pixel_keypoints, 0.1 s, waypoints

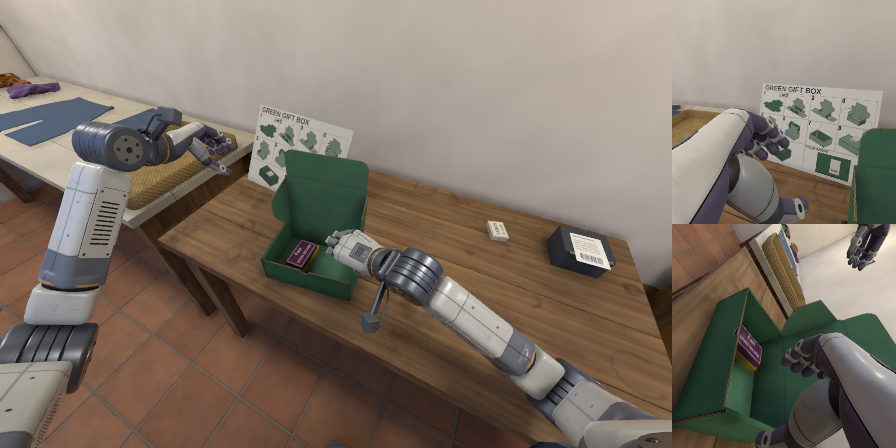R 30 87 615, 1 24 97, -84 -53 13, 77, tips 15 1 124, 21 93 126, 4 93 125, -12 94 122, -27 95 107. L -253 -152 600, 51 33 79, 16 87 -47, 58, tips 15 -10 124, 21 -83 126, 4 -83 125, -13 -83 122, -28 -86 109. Base. Head -7 45. Camera 640, 0 -71 -70

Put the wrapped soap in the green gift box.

R567548513572577508540532515t500497500i500503499m500503500r500503500l500503499 L339353499390419503391384497t500500500i500501500m500500500r500500500l500501500 B500500500 E500497
